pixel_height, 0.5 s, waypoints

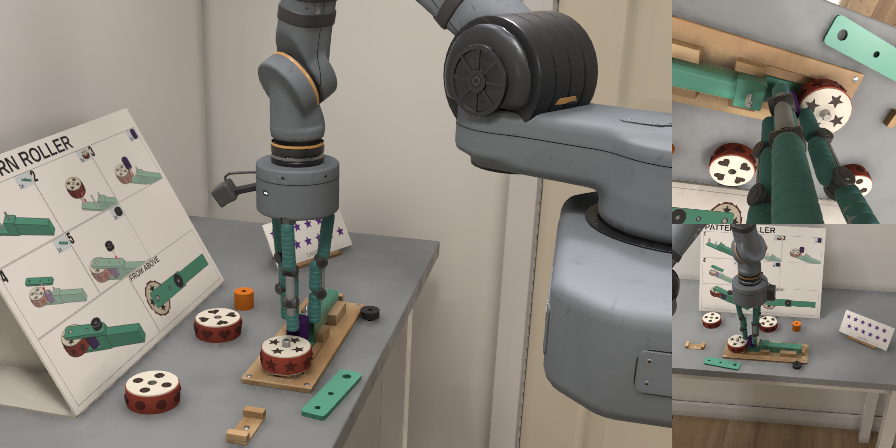R -43 457 1017, 0 100 0, 69 0 -72, 26. Camera 519, 0 32 95, 100 -1 0

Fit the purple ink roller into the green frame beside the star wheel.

R297318054500500500494
